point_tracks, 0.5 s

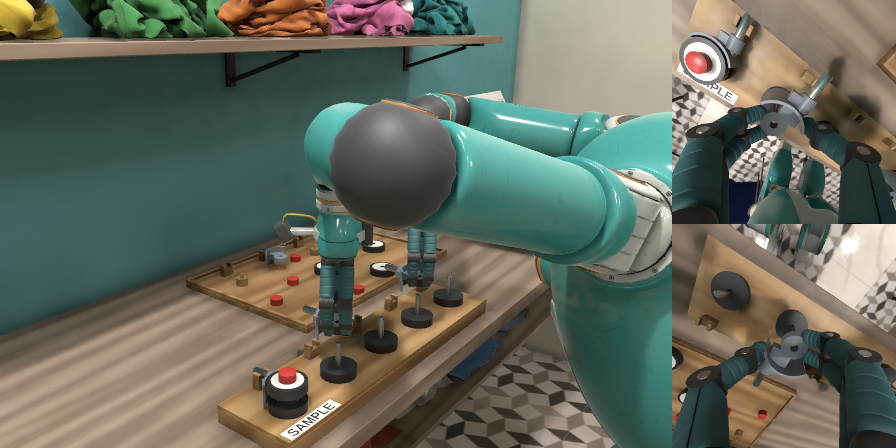R 129 73 975, -1 95 30, -9 30 -95, 33, tips 0 -25 145, 12 25 146, -12 25 146. L 4 121 825, -1 95 30, 9 -30 95, 33, tips 0 25 145, 12 -26 147, -12 -25 146. Base. Camera 468, 1 -95 -30
0: (421.9, 195.5, 0.939)
1: (417.3, 263.8, 1.001)
2: (418.6, 276.5, 0.950)
3: (0.000, -0.025, 0.145)
4: (0.012, 0.025, 0.146)
5: (-0.012, 0.025, 0.146)
10: (338.8, 228.0, 0.788)
11: (339.7, 306.1, 0.850)
12: (336.3, 323.9, 0.799)
13: (0.000, 0.025, 0.145)
14: (0.012, -0.026, 0.147)
15: (-0.012, -0.025, 0.146)
base: (0.000, 0.000, 0.000)

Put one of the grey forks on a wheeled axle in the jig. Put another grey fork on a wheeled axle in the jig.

0: (421.9, 202.3, 0.942)
1: (417.5, 272.0, 0.996)
2: (418.4, 281.2, 0.960)
3: (0.000, -0.004, 0.137)
4: (0.012, 0.008, 0.141)
5: (-0.012, 0.008, 0.141)
10: (340.6, 236.1, 0.791)
11: (339.4, 315.7, 0.846)
12: (336.7, 328.8, 0.809)
13: (0.000, 0.004, 0.137)
14: (0.012, -0.008, 0.142)
15: (-0.012, -0.008, 0.141)
